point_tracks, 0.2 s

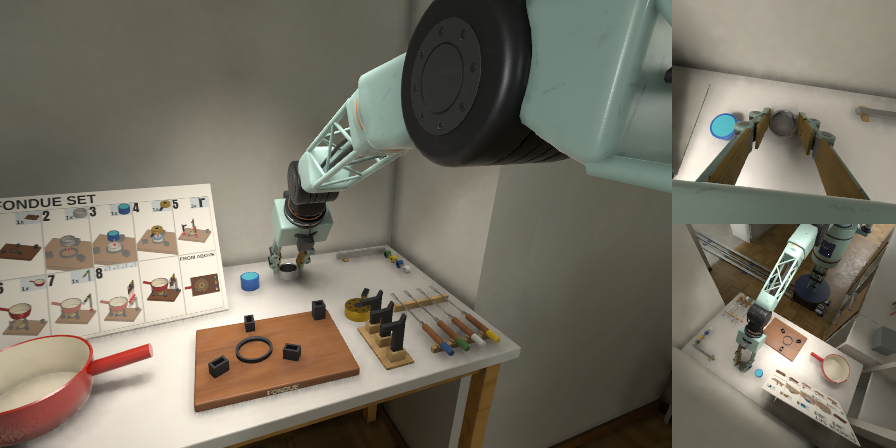R -128 105 976, -25 56 79, 93 -10 36, 54. Camera 1200, 3 -94 -34
0: (294.4, 238.8, 0.881)
1: (273.7, 264.0, 0.963)
2: (300.6, 260.1, 0.990)

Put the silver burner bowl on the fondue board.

0: (293.4, 228.1, 0.858)
1: (274.0, 255.0, 0.941)
2: (297.9, 251.6, 0.965)
